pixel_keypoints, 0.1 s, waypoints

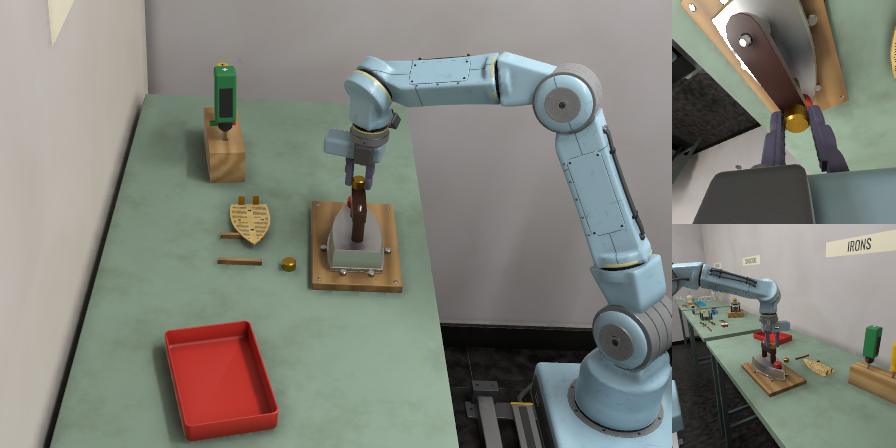R 53 -77 1945, -6 82 57, -96 -21 20, 24. Base. Camera 1165, 6 -83 -56

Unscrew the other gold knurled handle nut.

R532346503533433505523434499
